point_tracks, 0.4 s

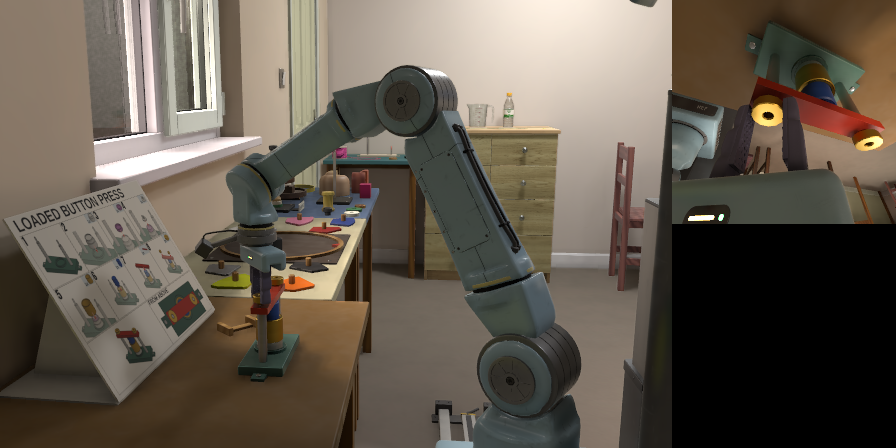R -138 119 1211, 0 98 19, -49 -16 86, 29. Camera 491, -1 -98 -19
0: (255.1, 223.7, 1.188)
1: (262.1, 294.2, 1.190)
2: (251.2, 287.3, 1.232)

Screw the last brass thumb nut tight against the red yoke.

0: (262.6, 224.1, 1.190)
1: (258.2, 294.2, 1.193)
2: (269.2, 287.8, 1.232)
